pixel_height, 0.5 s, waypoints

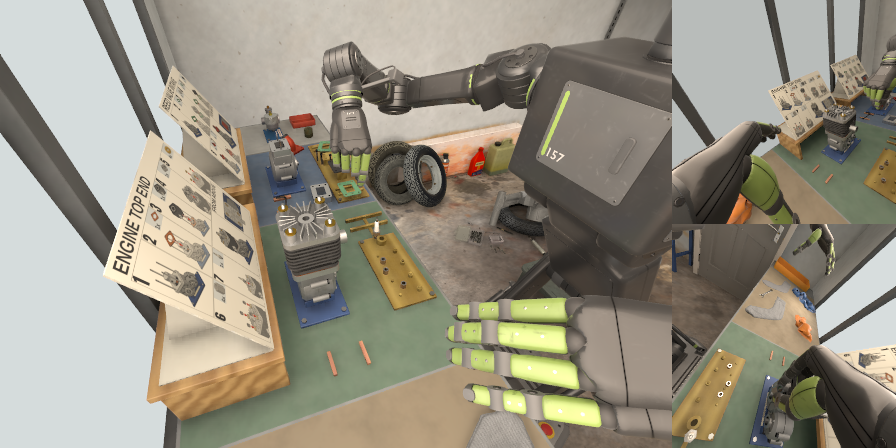R 33 356 563, 0 100 -1, 9 -1 -100, 0, tips 16 36 124, 16 58 125, 7 45 63, -10 42 56, -22 41 51. L 163 264 146, -19 86 47, 96 27 -10, 96, tips 8 30 114, 22 -117 119, 4 -118 124, -14 -119 117, -38 -123 85. Base. Camera 623, -3 65 76, 100 4 0

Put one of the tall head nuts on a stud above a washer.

R315187299501497500501t502516495i502485494m500500500r500500500l501499501 L533338359t500500500i500500500r500500500l500499500 B500500500
